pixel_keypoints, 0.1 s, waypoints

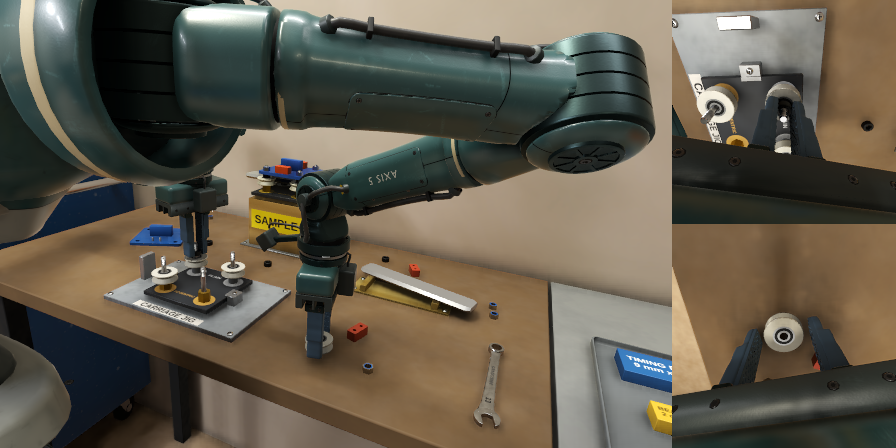R -24 160 617, -6 95 32, 16 -31 94, 51. L -247 42 765, -6 95 32, 64 -21 74, 15. Base. Camera 365, 6 -95 -32

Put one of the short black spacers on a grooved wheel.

R486553500477691501487649501 L357438503365534495355540508 B499500500
